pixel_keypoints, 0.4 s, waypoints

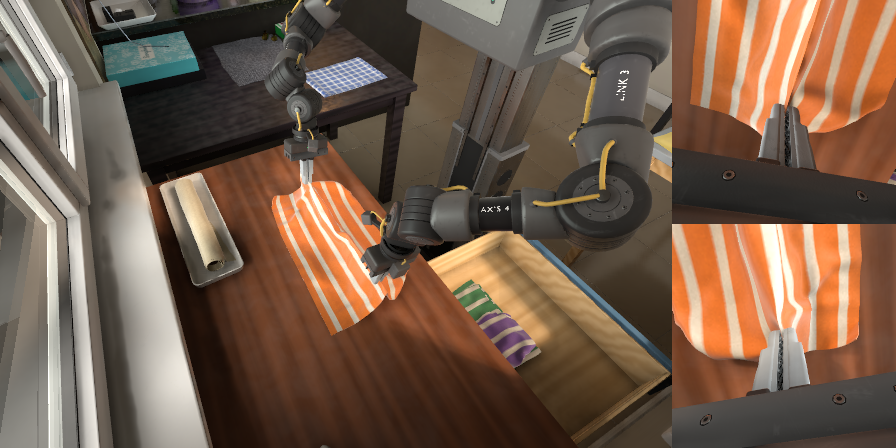R -83 -128 1069, -2 84 55, -87 26 -42, 2. L 94 121 852, -20 59 78, 87 -26 42, 2. Camera 1606, -1 -65 -76

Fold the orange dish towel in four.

R469360466469423461464424463 L561528453541573450535576451
